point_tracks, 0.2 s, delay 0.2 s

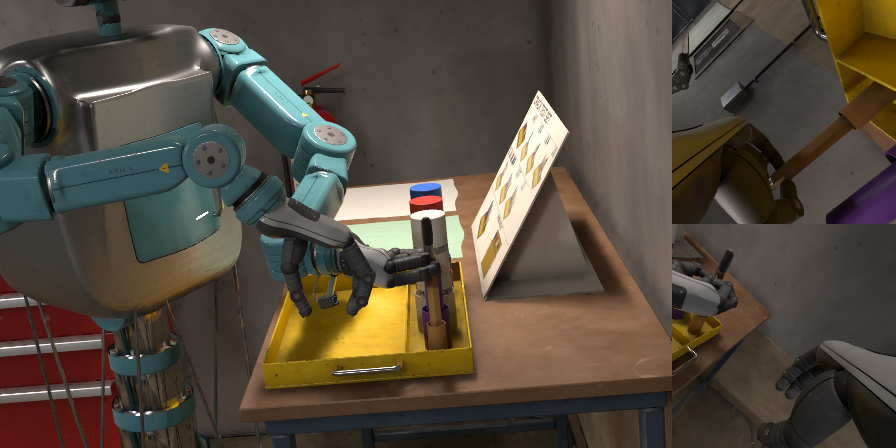R -8 94 1229, 13 96 26, 99 -10 -11, 41, tips 15 18 125, 21 75 125, 4 75 125. L 142 49 1413, 98 -14 16, -18 -22 96, 4, tips 17 -33 106, 18 -59 107, 6 -45 63. Base. Camera 595, -12 -96 -27
0: (314.7, 204.9, 1.198)
1: (302.4, 304.6, 1.232)
2: (353.6, 299.8, 1.226)
3: (0.015, 0.018, 0.125)
4: (0.021, 0.075, 0.125)
5: (0.004, 0.075, 0.125)
10: (353.2, 272.3, 1.394)
11: (436.5, 257.0, 1.424)
12: (441.4, 261.4, 1.401)
13: (0.017, -0.033, 0.106)
14: (0.018, -0.059, 0.107)
15: (0.006, -0.045, 0.063)
base: (0.000, 0.000, 0.000)

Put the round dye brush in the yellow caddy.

0: (314.7, 205.0, 1.198)
1: (302.4, 304.6, 1.233)
2: (353.6, 299.8, 1.226)
4: (0.021, 0.074, 0.125)
10: (355.0, 285.3, 1.399)
11: (438.4, 270.0, 1.427)
12: (442.5, 273.9, 1.408)
13: (0.019, -0.040, 0.102)
14: (0.020, -0.051, 0.103)
15: (0.006, -0.045, 0.062)
